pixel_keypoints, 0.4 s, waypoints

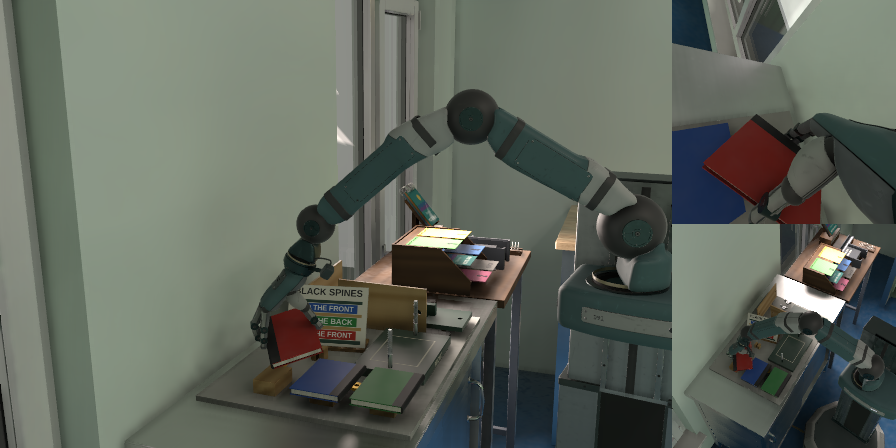R -93 221 1442, 25 88 41, -95 30 -7, 96, tips 15 -12 123, 21 104 125, 4 103 125. Base. Camera 667, -2 -97 -22

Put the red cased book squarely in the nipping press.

R441591487484637504439677491t499532504i499479504m500486501
